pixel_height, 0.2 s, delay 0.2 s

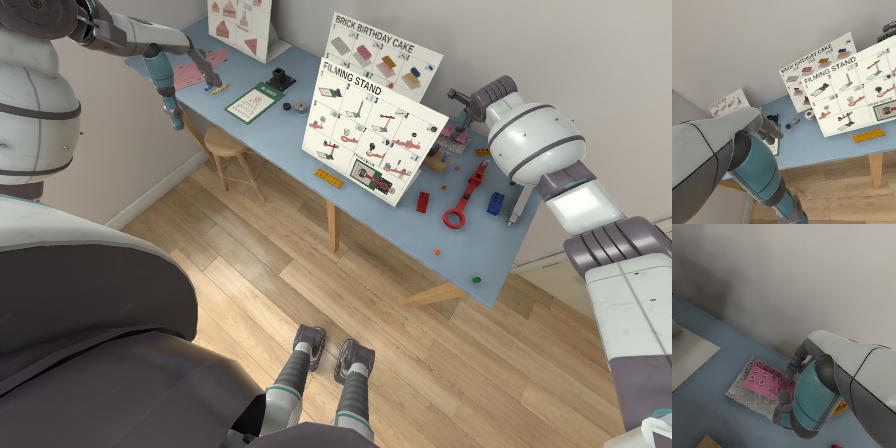R 449 622 653, -7 100 5, 61 0 79, 7, tips 24 38 133, 27 75 136, 9 56 78. L -306 336 449, 0 100 0, -31 0 -95, 119, tips 21 14 152, 30 -130 154, 6 -130 154. Base. Camera 679, 0 91 41, 100 0 0

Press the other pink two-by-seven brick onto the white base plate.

R455131056501501500493t501509496i502491495m500499500 L195098343500500500500 B500500500
